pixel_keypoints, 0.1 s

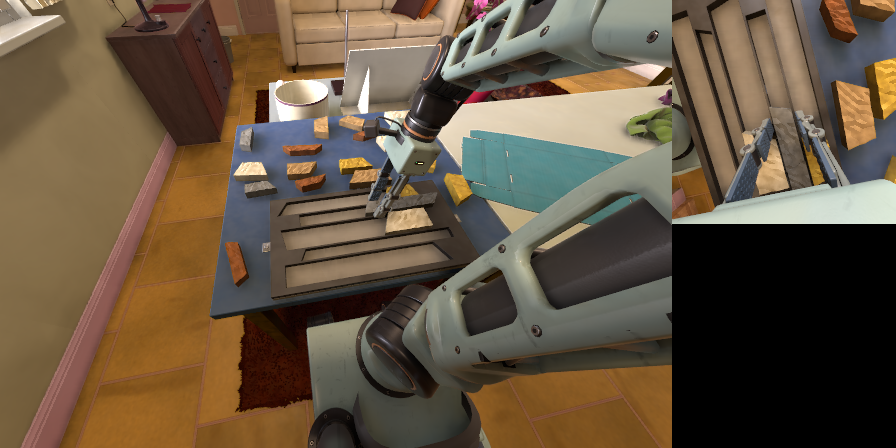R 102 -53 537, -24 60 76, -17 -80 58, 42. Base. Camera 1252, 0 -59 -81

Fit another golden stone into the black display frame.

R567397482549480472538442496
